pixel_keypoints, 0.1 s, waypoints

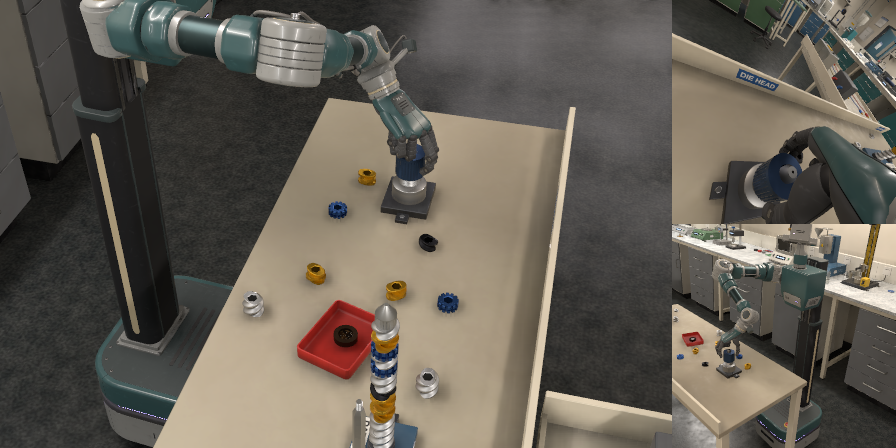R 140 -124 1742, 1 75 66, 71 45 -54, 64, tips 15 7 124, 23 86 126, 7 86 125, -10 40 66, -21 39 60. Base. Camera 1919, -1 -76 -65

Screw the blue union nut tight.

R575319499551394491595405506t500500500i500500500m500500500r500500499l499500499 B500500500
